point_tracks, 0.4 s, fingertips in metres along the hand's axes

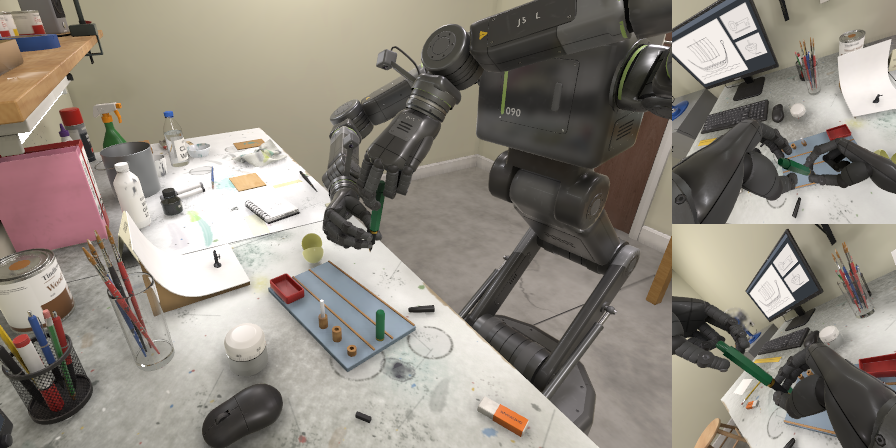R 59 22 722, 63 54 -56, -77 31 -56, 6, tips 15 35 124, 23 57 125, 6 56 125, -10 43 56, -22 42 51. L 71 -47 658, -7 75 66, 68 -45 58, 26, tips 15 -26 125, 24 -67 126, 6 -67 126, -10 -40 66, -22 -39 60. Base. Camera 511, -4 -88 -48
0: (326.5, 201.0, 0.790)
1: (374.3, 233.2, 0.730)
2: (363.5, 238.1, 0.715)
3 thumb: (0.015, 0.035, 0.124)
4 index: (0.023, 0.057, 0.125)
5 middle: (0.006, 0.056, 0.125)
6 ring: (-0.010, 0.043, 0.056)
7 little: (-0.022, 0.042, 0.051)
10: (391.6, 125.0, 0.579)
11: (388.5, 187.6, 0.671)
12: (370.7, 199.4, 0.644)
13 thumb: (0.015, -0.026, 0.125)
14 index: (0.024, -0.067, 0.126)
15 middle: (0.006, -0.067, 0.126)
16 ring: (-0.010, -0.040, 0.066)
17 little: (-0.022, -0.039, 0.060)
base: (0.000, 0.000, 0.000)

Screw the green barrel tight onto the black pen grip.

0: (326.3, 200.8, 0.790)
1: (372.8, 233.6, 0.729)
2: (364.6, 237.4, 0.717)
3 thumb: (0.016, 0.051, 0.119)
4 index: (0.022, 0.051, 0.122)
5 middle: (0.005, 0.047, 0.121)
6 ring: (-0.011, 0.043, 0.056)
10: (390.3, 124.2, 0.581)
11: (374.5, 184.2, 0.676)
12: (382.8, 201.6, 0.642)
15 middle: (0.006, -0.068, 0.126)
17 little: (-0.021, -0.039, 0.060)
